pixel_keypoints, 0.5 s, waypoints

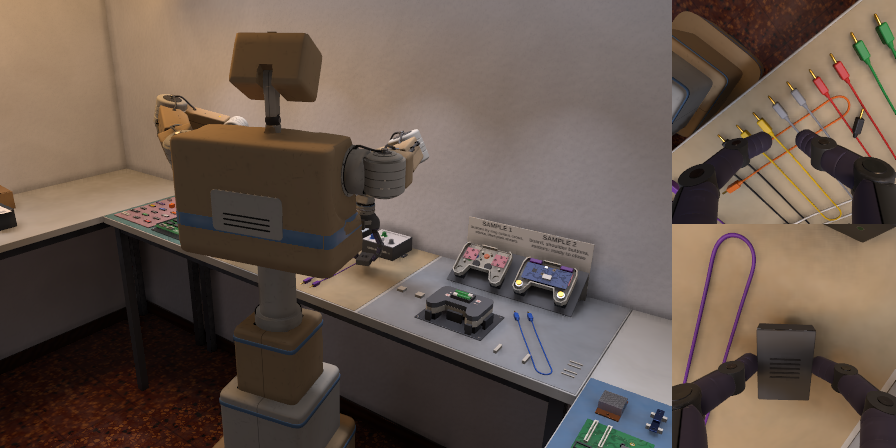R 93 101 1847, 1 93 35, 94 11 -32, 40, tips 0 -28 146, 0 29 146. L -308 -7 1890, 1 94 35, -28 -33 90, 18, tips 0 18 146, 0 -17 146. Base. Camera 793, 0 -94 -35

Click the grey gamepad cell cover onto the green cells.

R558490439553542446562549435t500505499i500493499 L403443500405494497406497502t500500500i500501500 B500500500
